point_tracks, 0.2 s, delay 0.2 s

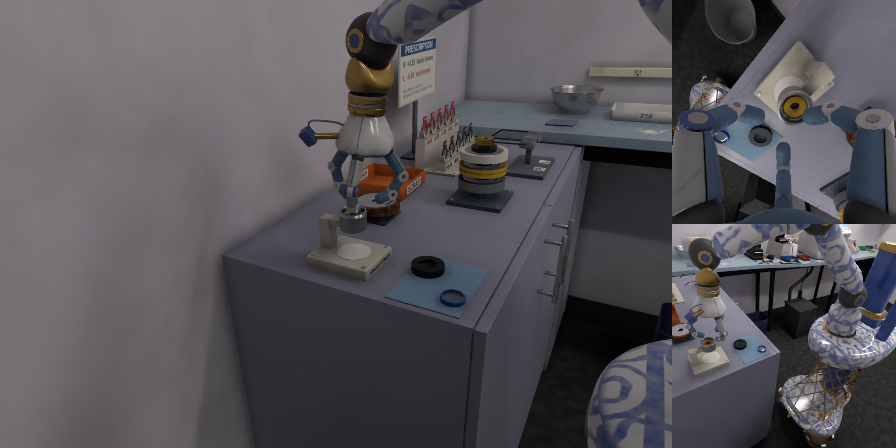R 40 -33 770, -4 90 43, 30 -40 86, 46, tips 0 -31 133, 27 15 133, -28 15 132. Base. Camera 410, -5 -91 -42
0: (364.6, 130.9, 0.718)
1: (354.1, 210.5, 0.742)
2: (364.6, 195.7, 0.799)
3: (0.000, -0.031, 0.133)
4: (0.027, 0.015, 0.133)
5: (-0.028, 0.015, 0.132)
base: (0.000, 0.000, 0.000)

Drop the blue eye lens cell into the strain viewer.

0: (408.4, 144.4, 0.665)
1: (378.9, 220.9, 0.714)
2: (388.7, 199.1, 0.765)
5: (-0.027, 0.015, 0.132)
